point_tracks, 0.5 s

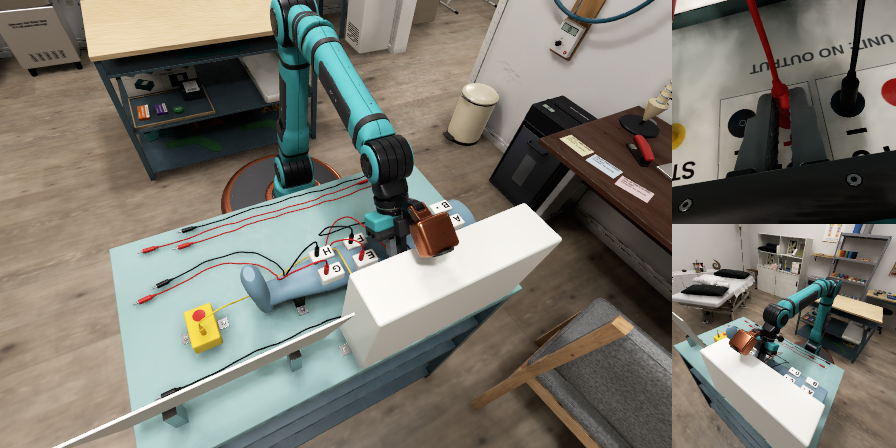R 135 78 765, 17 90 41, 89 -31 32, 11. Base. Camera 1651, 7 -61 -79
0: (391.3, 208.5, 0.716)
1: (391.0, 261.4, 0.760)
2: (402.8, 256.6, 0.770)
base: (0.000, 0.000, 0.000)

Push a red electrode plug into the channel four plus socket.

0: (394.9, 213.4, 0.709)
1: (396.5, 265.7, 0.755)
2: (404.3, 262.4, 0.761)
